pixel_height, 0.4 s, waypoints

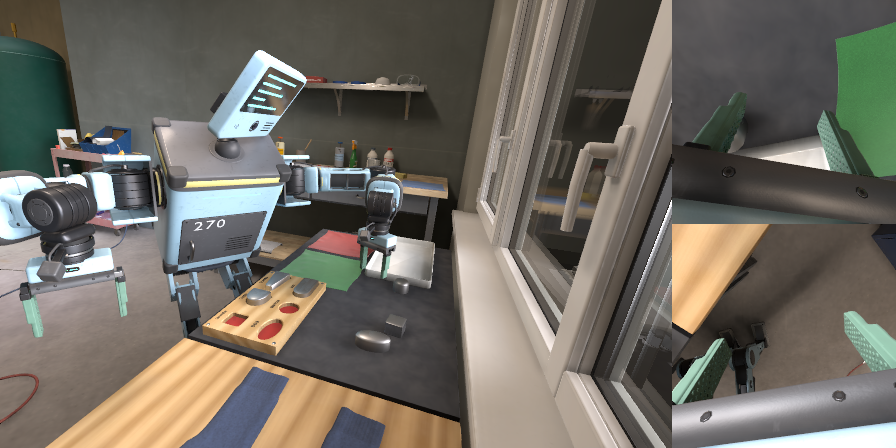R -436 364 504, 0 100 0, -80 0 -60, 110. L 142 415 898, 0 100 1, -71 0 71, 70. Base. Camera 488, 2 30 96, 100 -7 0

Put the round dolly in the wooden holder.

R082317123500500500500 L401271065500517499500 B500500500
